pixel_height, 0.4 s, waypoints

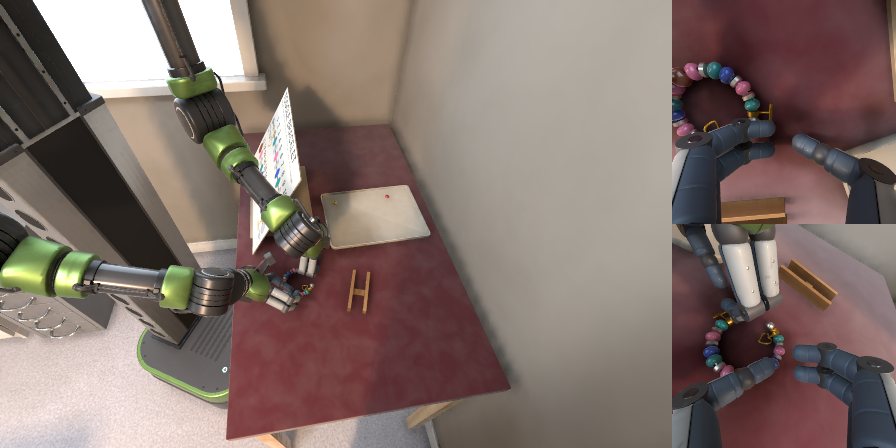R -84 708 360, 76 64 12, 45 -38 -81, 17, tips 0 -17 129, 12 17 131, -12 16 131. L -39 724 460, 1 100 3, 33 -3 94, 16, tips 0 17 129, 12 -17 132, -12 -16 130. Base. Camera 732, 2 77 64, 100 -2 0

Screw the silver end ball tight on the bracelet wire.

R294293024500500500501t500500500i500499500m500500500 L309267014486489507499t500500500i500501499m500501500 B500500500
